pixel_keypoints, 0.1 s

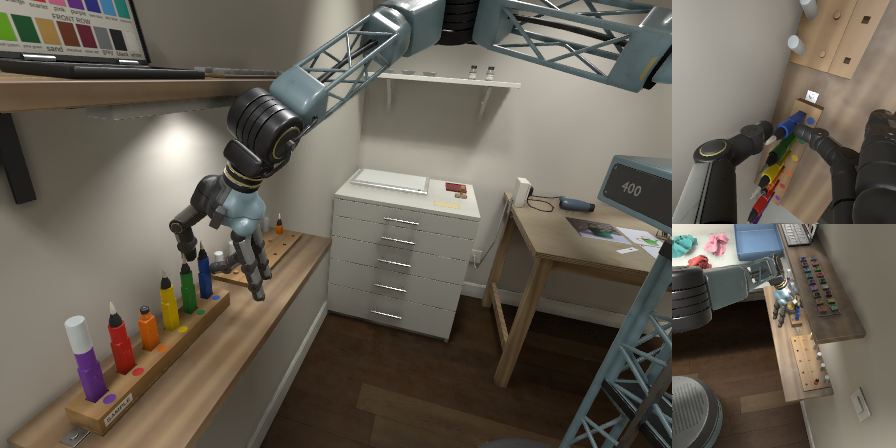R -239 62 623, -50 73 47, 86 47 19, 27, tips 0 -27 176, 30 114 166, 0 24 178, -30 117 164. Base. Camera 443, 7 -91 -41

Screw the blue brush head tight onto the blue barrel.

R392474499358544493380552507t500505500i500510491m500495500r500508493 B500500500
